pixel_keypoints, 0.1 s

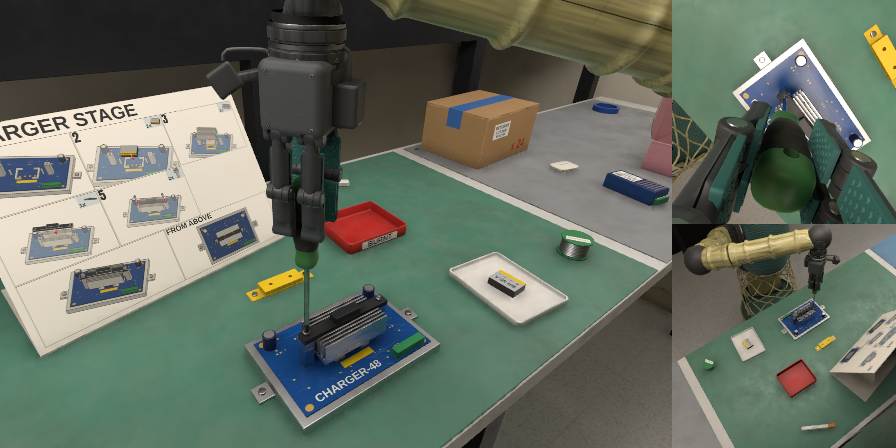R -30 -13 424, -4 86 51, 29 -47 83, 31. Base. Camera 440, 3 -86 -51

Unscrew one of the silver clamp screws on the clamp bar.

R469293496466483528473471467 B500500500
